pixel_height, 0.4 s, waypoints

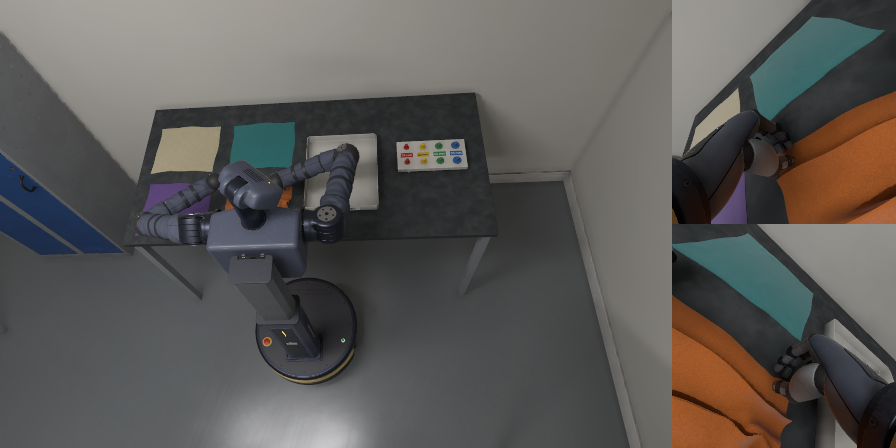R -393 1718 1097, 0 100 0, 1 0 100, 11, tips 15 32 126, 24 58 126, 7 57 126, -10 40 66, -21 39 60. L -618 1719 1112, 0 100 0, -2 0 -100, 6, tips 15 -35 125, 24 -56 126, 6 -57 125, -10 -40 66, -21 -39 59. Base. Camera 1734, -8 88 46, 100 9 0

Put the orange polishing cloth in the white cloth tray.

R284180013500500500492t501508499i500499499m499499499r500500500l500500500 L235181013500500500499t501497499i501496501m500499500r500500500l500500500
